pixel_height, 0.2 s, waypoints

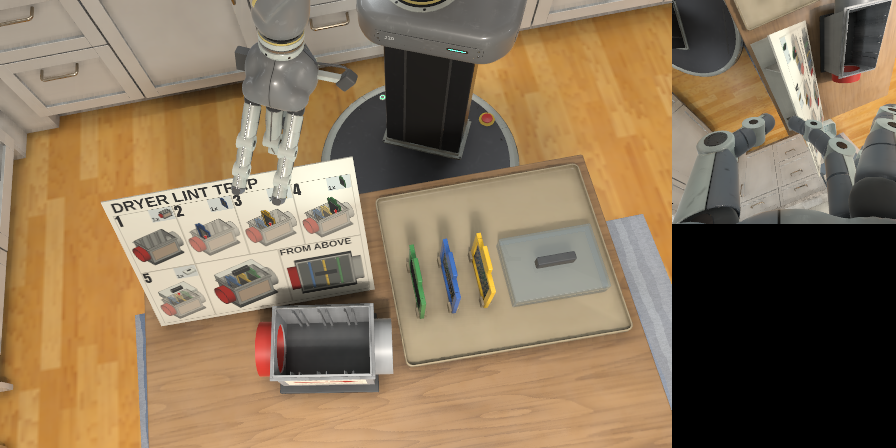R -160 810 483, -15 97 -17, -24 -20 -95, 17, tips 0 -25 175, 30 122 160, 0 16 177, -30 121 160. Camera 1139, -9 92 37, 100 10 0

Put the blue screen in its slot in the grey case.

R290135329496515498499t500502500i500503497m500501500r500503497
